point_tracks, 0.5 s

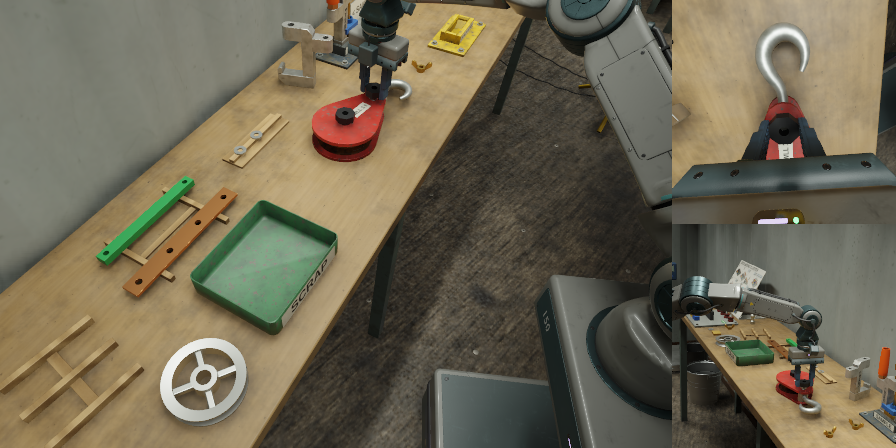R 80 -282 969, -1 63 77, 81 46 -37, 36. Camera 639, 1 -64 -77
0: (377.9, 33.8, 0.876)
1: (362.2, 83.5, 0.979)
2: (384.6, 93.0, 0.959)

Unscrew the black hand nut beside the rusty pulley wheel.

0: (377.6, 35.2, 0.878)
1: (369.8, 90.5, 0.968)
2: (378.0, 87.7, 0.974)
